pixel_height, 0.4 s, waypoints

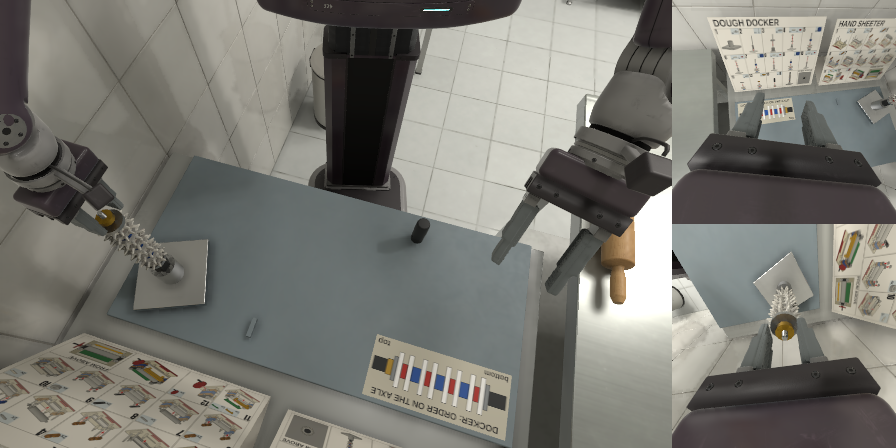R -353 533 265, 0 100 0, -32 0 -95, 36. L 216 411 141, -39 68 -61, -83 2 55, 53. Base. Camera 849, 1 91 42, 100 -1 0

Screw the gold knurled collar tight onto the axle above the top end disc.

R102214316500399500500 L527265438500500500500 B500500500
